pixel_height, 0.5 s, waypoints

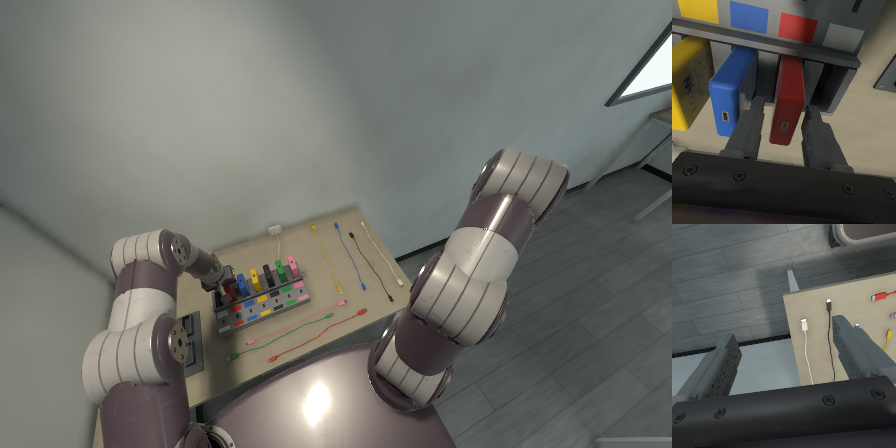R 341 651 390, 0 100 0, -92 0 -39, 94. L -391 818 420, -9 97 21, -91 0 -40, 40. Base. Camera 917, 0 75 66, 100 0 0

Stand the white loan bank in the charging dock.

R449268266 L213286132500500500504 B500500500
